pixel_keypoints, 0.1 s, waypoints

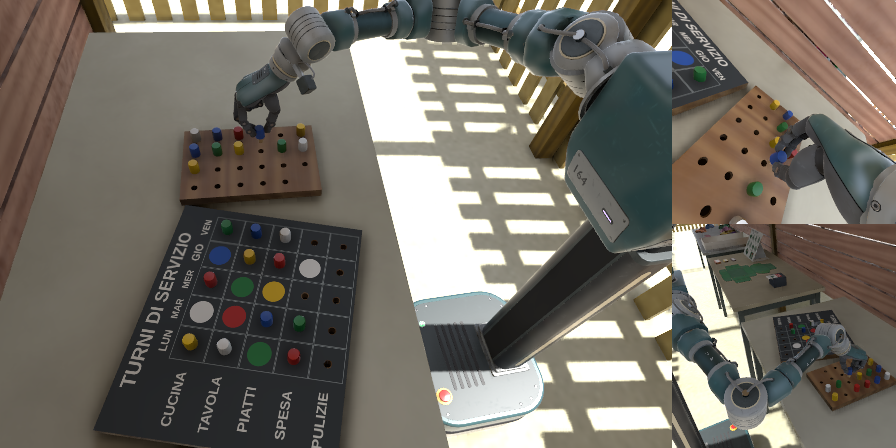R -160 -200 885, -7 56 82, -98 10 -15, 13, tips 15 32 124, 23 60 126, 6 59 125, -10 42 56, -22 42 51. Base. Camera 715, 7 -56 -82

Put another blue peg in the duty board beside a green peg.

R426301403436377414425379414t501509498i499494498m500496499r500500500l500500500 B500500500
